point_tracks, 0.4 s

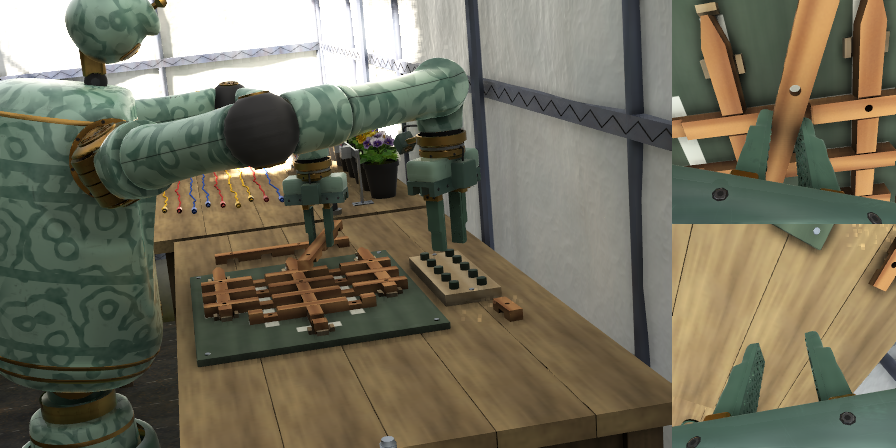R 160 20 1441, 10 97 23, 67 -24 71, 37. L -27 30 1880, 10 97 23, 97 -5 -23, 21. Base. Camera 515, -10 -97 -23
0: (441.5, 153.9, 1.414)
1: (436.3, 242.3, 1.421)
2: (459.9, 232.4, 1.462)
10: (313.2, 175.5, 1.852)
11: (331.0, 238.5, 1.875)
12: (309.6, 239.5, 1.885)
base: (0.000, 0.000, 0.000)

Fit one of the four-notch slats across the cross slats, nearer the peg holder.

0: (441.5, 153.9, 1.414)
1: (436.2, 242.3, 1.421)
2: (459.8, 232.4, 1.462)
10: (327.4, 185.9, 1.772)
11: (340.7, 251.3, 1.801)
12: (329.5, 252.7, 1.800)
